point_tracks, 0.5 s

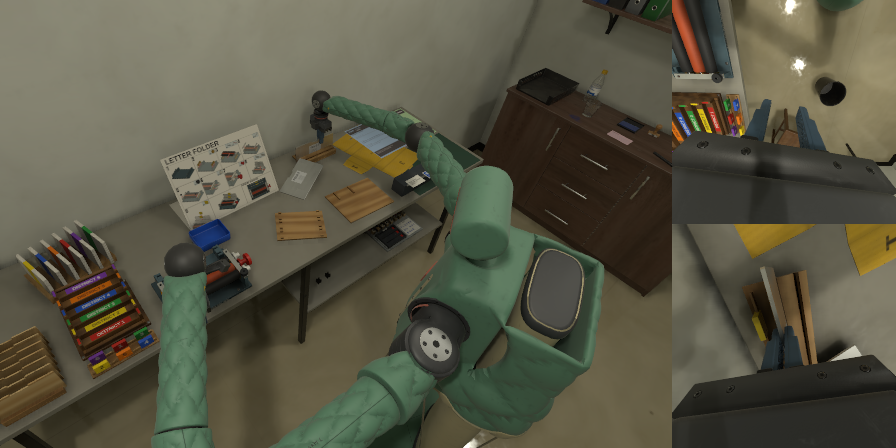R -76 -407 2003, -5 72 69, 64 55 -53, 4. L -346 228 1050, -8 69 72, 47 66 -58, 36. Base. Camera 2052, 9 -68 -72
0: (319.9, 117.1, 1.921)
1: (317.8, 138.2, 2.010)
2: (320.9, 140.4, 1.997)
10: (191.3, 285.0, 0.964)
11: (202.2, 321.3, 1.034)
12: (196.1, 304.0, 1.067)
base: (0.000, 0.000, 0.000)

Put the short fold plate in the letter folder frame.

0: (320.2, 117.0, 1.921)
1: (318.4, 138.3, 2.010)
2: (321.0, 140.1, 1.999)
10: (191.3, 285.1, 0.964)
11: (202.2, 321.4, 1.034)
12: (196.1, 304.0, 1.067)
